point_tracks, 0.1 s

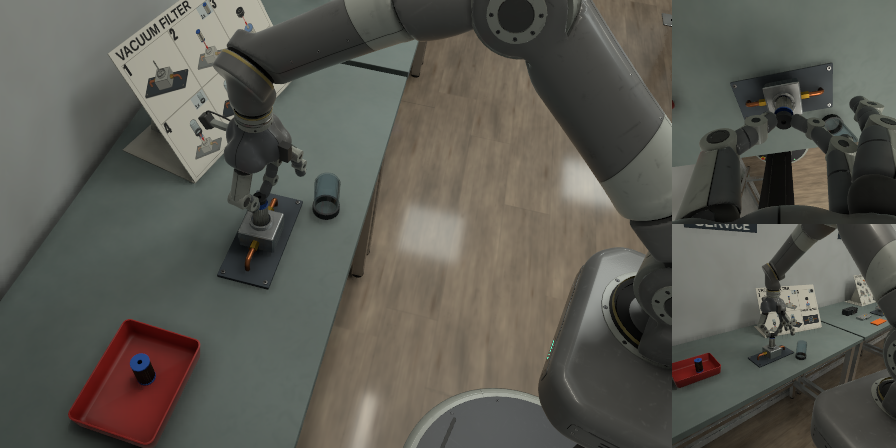R -137 -53 1067, -6 62 78, 47 -67 57, 16, tips 0 -21 175, 30 94 176, 0 18 177, -30 95 176. Camera 936, 5 -62 -78
0: (254.9, 145.2, 0.973)
1: (252.6, 200.2, 1.056)
2: (263.7, 187.1, 1.077)
3: (0.000, -0.021, 0.175)
4: (0.030, 0.094, 0.176)
5: (0.000, 0.018, 0.177)
6: (-0.030, 0.095, 0.176)

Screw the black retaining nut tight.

0: (255.2, 144.6, 0.972)
1: (253.5, 195.6, 1.062)
2: (263.8, 190.6, 1.071)
3: (0.000, 0.008, 0.160)
5: (0.000, -0.024, 0.151)
